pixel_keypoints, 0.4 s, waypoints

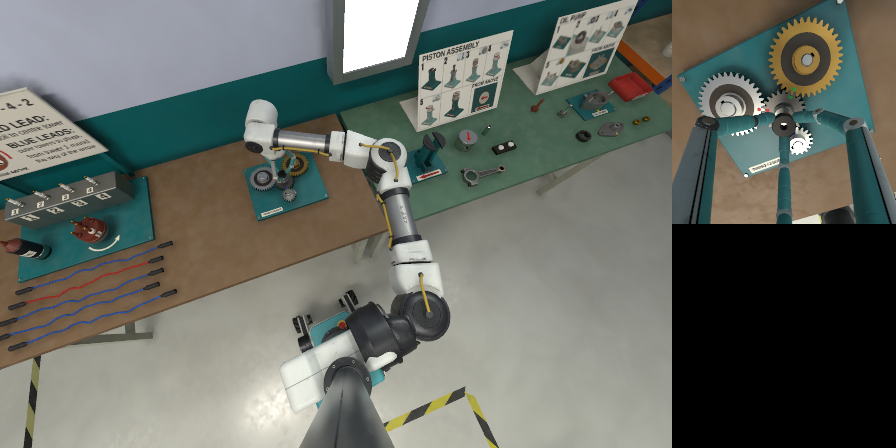R -209 -194 1002, 0 36 93, 84 51 -19, 25, tips 0 -19 198, 17 9 199, -16 10 199. Base. Camera 959, 0 -36 -93

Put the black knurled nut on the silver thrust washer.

R440399510443423508449429511t500515496i478489491m521488492 B500500500
